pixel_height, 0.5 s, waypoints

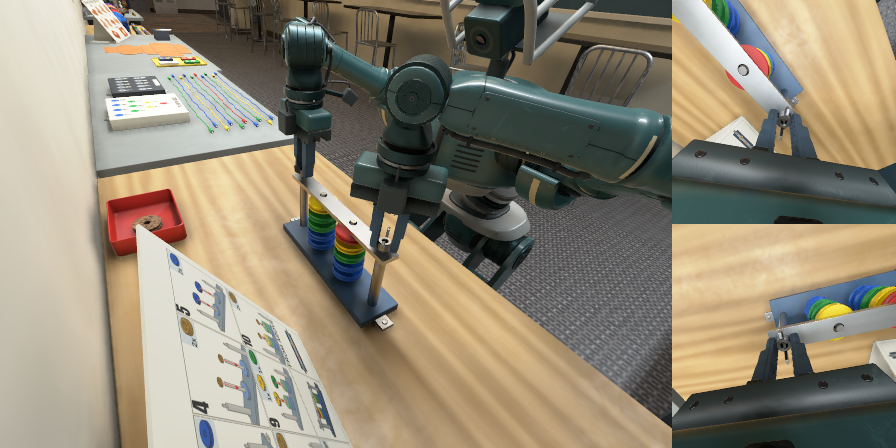R -43 288 561, 0 100 -1, 54 -1 -84, 19. L 92 288 351, -1 100 1, 94 1 -33, 19. Base. Camera 445, 4 60 80, 100 -7 0

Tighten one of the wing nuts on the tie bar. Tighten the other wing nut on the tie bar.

R302168155500500500525 L384241154500500500525 B500500500
